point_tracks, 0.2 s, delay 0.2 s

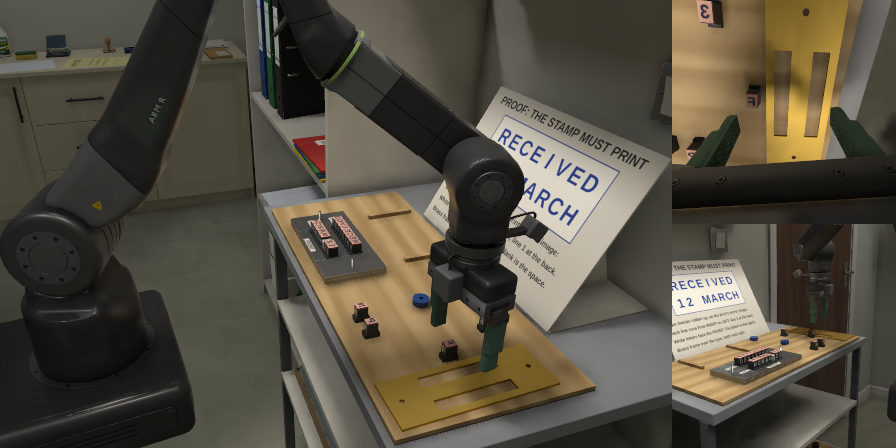R 164 148 755, 0 89 46, 46 41 -79, 91. Base. Camera 554, 0 -89 -46
0: (471.7, 257.3, 0.699)
1: (435.7, 313.9, 0.798)
2: (490.3, 362.5, 0.711)
base: (0.000, 0.000, 0.000)

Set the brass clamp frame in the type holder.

0: (494.5, 290.4, 0.669)
1: (458.8, 343.4, 0.771)
2: (509.0, 401.2, 0.679)
